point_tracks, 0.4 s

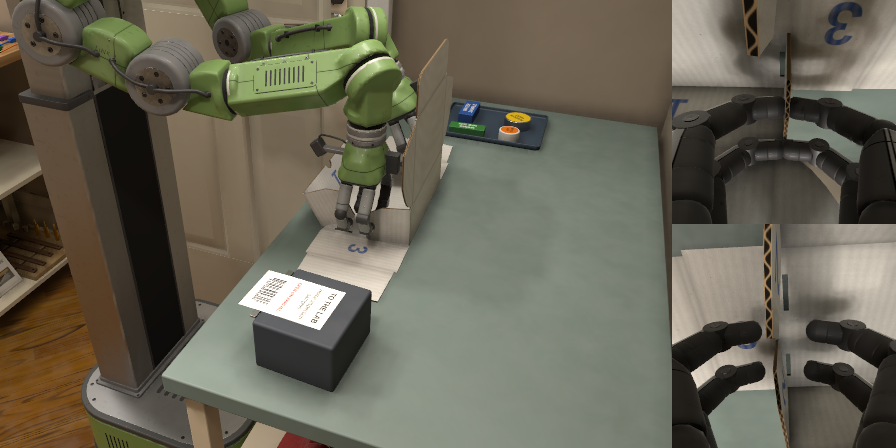R 46 -2 1031, 0 83 56, 37 -52 77, 31, tips 18 -23 131, 18 24 130, -18 23 130, -18 -24 130. L 173 -131 1176, 49 81 31, 36 -51 78, 0, tips 18 8 130, 18 -6 131, -18 -5 128, -18 5 128. Base. Camera 597, 0 -83 -55
0: (364.8, 156.1, 0.964)
1: (357.7, 229.8, 1.012)
2: (368.0, 213.7, 1.051)
3: (0.018, -0.023, 0.131)
4: (0.018, 0.024, 0.130)
5: (-0.018, 0.023, 0.130)
6: (-0.018, -0.024, 0.130)
10: (398.0, 96.2, 1.140)
11: (429.1, 150.4, 1.184)
12: (426.5, 154.9, 1.169)
13: (0.018, 0.008, 0.130)
14: (0.018, -0.006, 0.131)
15: (-0.018, -0.005, 0.128)
16: (-0.018, 0.005, 0.128)
base: (0.000, 0.000, 0.000)

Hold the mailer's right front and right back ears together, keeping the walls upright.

0: (365.3, 156.3, 0.965)
1: (359.3, 227.9, 1.017)
2: (367.1, 215.8, 1.046)
3: (0.018, -0.018, 0.131)
4: (0.018, 0.015, 0.130)
5: (-0.018, 0.015, 0.130)
6: (-0.018, -0.015, 0.130)
10: (396.8, 102.6, 1.148)
11: (426.3, 156.6, 1.195)
12: (423.7, 161.2, 1.179)
13: (0.018, -0.004, 0.121)
14: (0.018, 0.014, 0.115)
15: (-0.018, 0.013, 0.117)
16: (-0.018, -0.013, 0.116)
